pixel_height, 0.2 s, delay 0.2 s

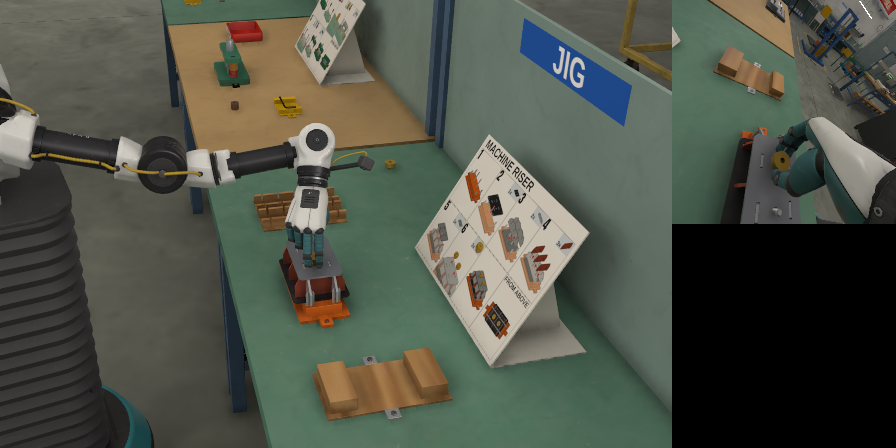R -32 860 1367, 0 100 0, -14 0 -99, 23, tips 14 28 124, 24 66 125, 6 66 125, -10 43 56, -22 41 51. Base. Camera 960, 0 50 87, 100 -1 0

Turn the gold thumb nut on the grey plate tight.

R315255101501464501507t500496500i500503500m500503500r500500500l500500500 B500500500
